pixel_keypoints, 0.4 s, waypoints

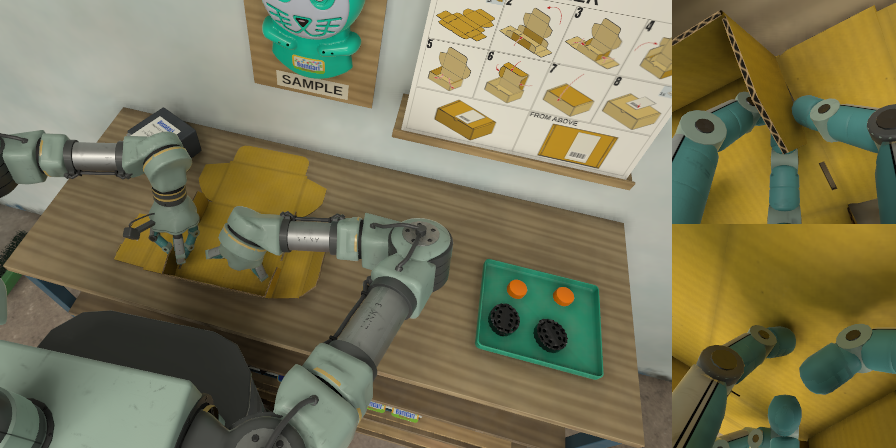R -200 64 982, -23 21 95, -35 89 -28, 9, tips 0 0 146, 16 10 108, -16 10 108. L -323 63 957, -9 76 65, -98 -17 6, 4, tips 0 14 144, 9 -2 147, -5 -2 147. Base. Camera 884, 4 -54 -84

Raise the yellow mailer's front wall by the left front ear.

R411537517412541516404563513t500489506i500500501m499500501 L331453453323521457356530454t500522502i520487499m477487500 B500499500
